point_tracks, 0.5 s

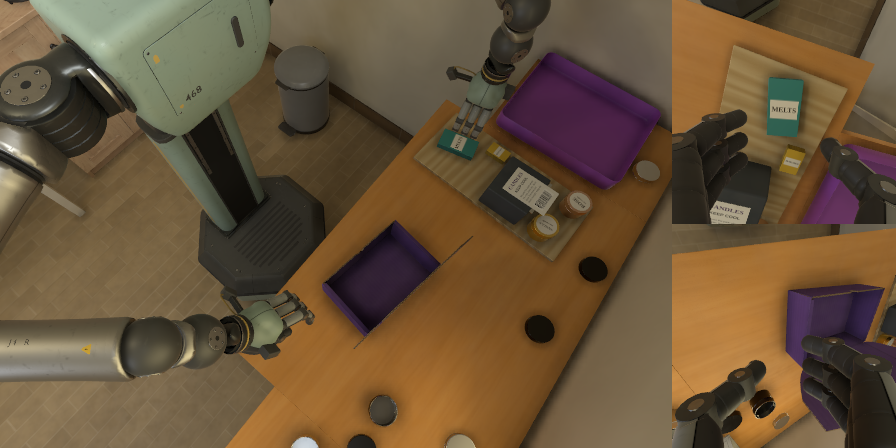R -85 192 776, 48 10 87, 57 -79 -23, 34, tips 0 -26 145, 23 25 147, 0 25 146, -23 25 147. L 335 -263 983, -1 37 93, 45 -83 34, 69, tips 0 44 145, 23 -43 147, 0 -42 147, -23 -43 146. Base. Camera 957, 0 -36 -93
0: (250.6, 329.6, 0.672)
1: (284.0, 331.4, 0.782)
2: (299.2, 311.1, 0.770)
3: (0.000, -0.026, 0.145)
4: (0.023, 0.025, 0.147)
5: (0.000, 0.025, 0.146)
6: (-0.023, 0.025, 0.147)
10: (488.5, 82.5, 0.871)
11: (476.5, 103.4, 0.998)
12: (464.3, 129.9, 0.968)
13: (0.000, 0.044, 0.145)
14: (0.023, -0.043, 0.147)
15: (0.000, -0.042, 0.147)
16: (-0.023, -0.043, 0.146)
base: (0.000, 0.000, 0.000)

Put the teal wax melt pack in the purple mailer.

0: (250.6, 329.6, 0.672)
1: (284.1, 331.4, 0.783)
2: (299.2, 311.1, 0.770)
3: (0.000, -0.027, 0.145)
6: (-0.023, 0.025, 0.146)
10: (475.3, 110.1, 0.957)
11: (465.8, 126.0, 1.084)
12: (454.3, 151.2, 1.054)
13: (0.000, 0.045, 0.145)
15: (0.000, -0.043, 0.147)
16: (-0.023, -0.043, 0.147)
